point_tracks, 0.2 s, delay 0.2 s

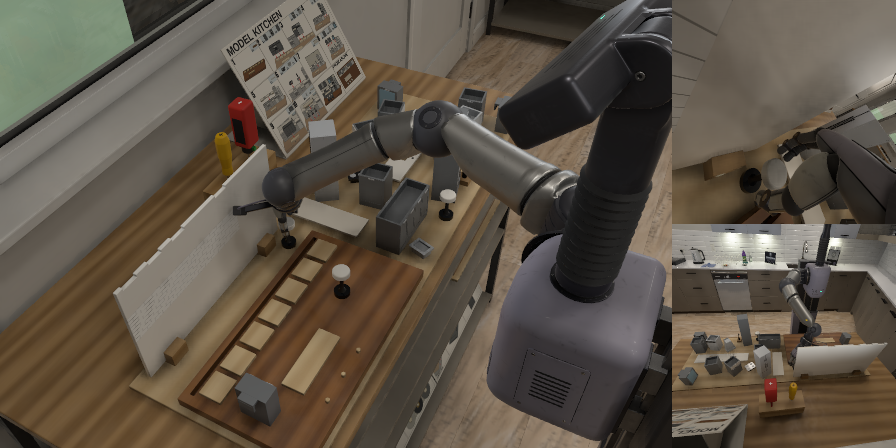R -104 -6 1337, 4 72 70, -3 -70 72, 49, tips 13 8 104, 20 70 105, 6 70 105, -8 34 55. Base. Camera 993, -4 -72 -69
0: (278.8, 175.6, 1.253)
1: (284.2, 232.1, 1.312)
2: (285.2, 208.9, 1.361)
3: (0.013, 0.008, 0.104)
4: (0.020, 0.070, 0.105)
5: (0.006, 0.070, 0.105)
6: (-0.008, 0.034, 0.055)
base: (0.000, 0.000, 0.000)

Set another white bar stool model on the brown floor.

0: (279.0, 175.5, 1.253)
1: (284.6, 229.9, 1.317)
2: (285.3, 210.8, 1.357)
3: (0.013, 0.015, 0.104)
4: (0.020, 0.063, 0.105)
5: (0.006, 0.063, 0.105)
